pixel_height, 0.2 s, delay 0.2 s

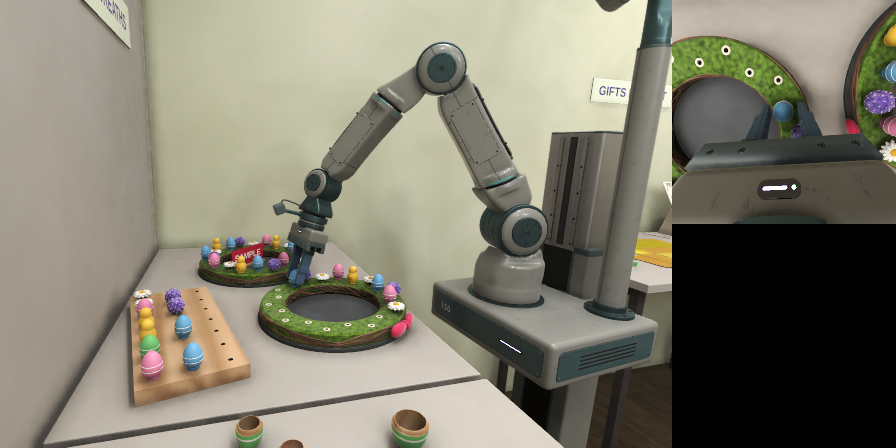R -88 300 872, -27 95 -15, -49 0 87, 38. Base. Camera 358, 1 19 98, 100 -3 0

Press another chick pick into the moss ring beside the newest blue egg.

R294262092500500500500 B500500500
